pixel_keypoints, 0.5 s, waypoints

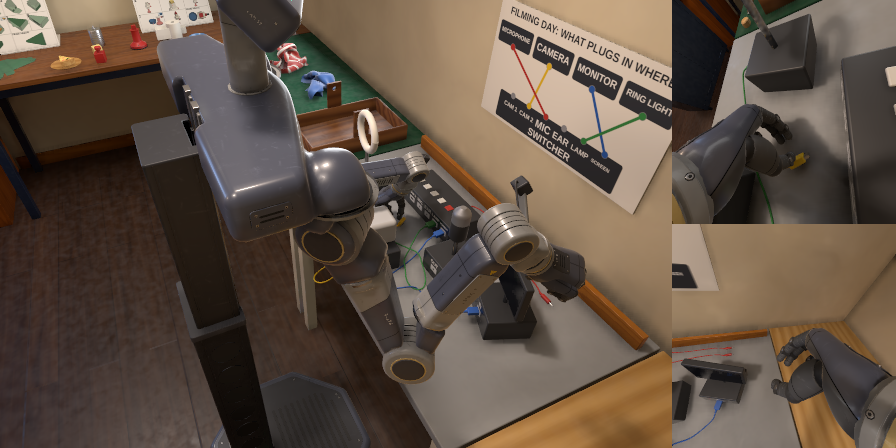R 376 95 860, 9 39 92, 98 11 -14, 29, tips 15 25 124, 23 69 126, 6 69 125, -10 40 66, -21 39 60. L 183 -27 1505, 24 77 59, 79 20 -58, 19, tips 15 -30 124, 24 -64 125, 7 -64 125, -10 -40 66, -21 -39 59. Base. Camera 1011, -1 -75 -67

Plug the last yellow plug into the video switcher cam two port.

R730544500t500500500l500500500 L555444496567492497556489497t500500500i500500500m500500500r500500500l500500500 B500500500
